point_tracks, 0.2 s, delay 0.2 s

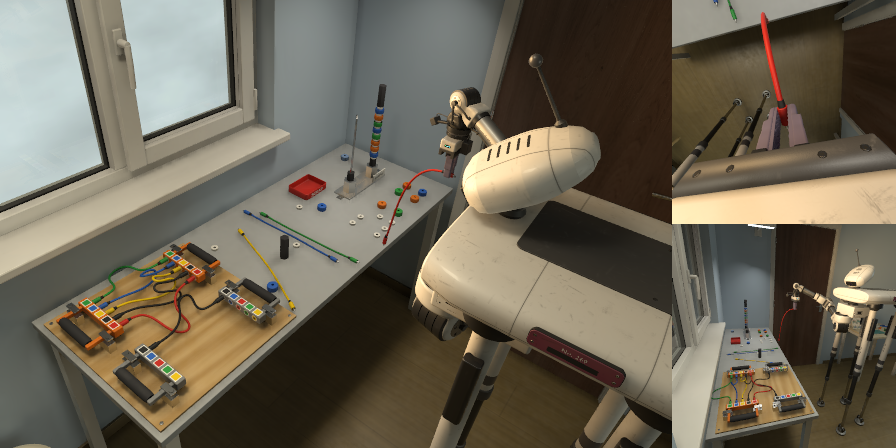R 335 -154 1540, -7 81 59, 59 -44 68, 12. Base. Camera 1155, 7 -80 -60
0: (456.3, 134.3, 1.470)
1: (445.5, 173.0, 1.529)
2: (450.3, 168.9, 1.551)
base: (0.000, 0.000, 0.000)

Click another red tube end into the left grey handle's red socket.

0: (456.4, 134.3, 1.470)
1: (446.5, 172.2, 1.534)
2: (449.5, 169.7, 1.548)
